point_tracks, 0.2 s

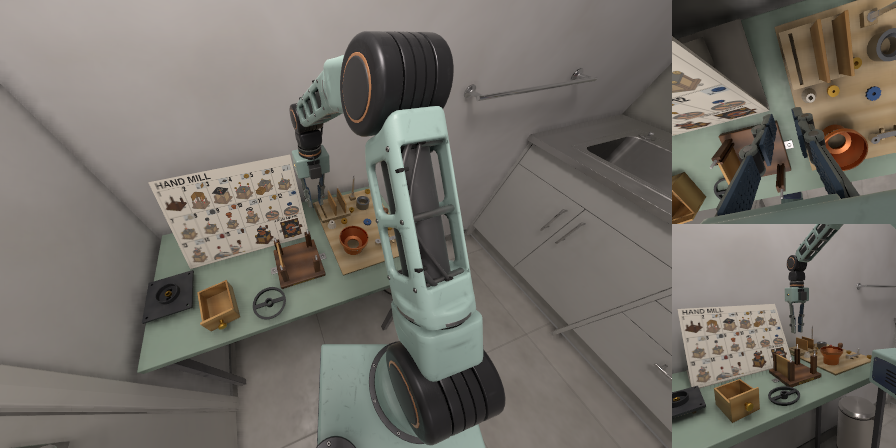R -71 -82 761, 0 64 77, 94 -26 22, 26. Base. Camera 690, 0 -64 -77
0: (311.0, 169.8, 0.669)
1: (307.5, 200.5, 0.756)
2: (320.5, 197.3, 0.766)
base: (0.000, 0.000, 0.000)

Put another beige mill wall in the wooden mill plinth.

0: (321.8, 164.2, 0.708)
1: (317.3, 193.8, 0.796)
2: (329.5, 190.8, 0.806)
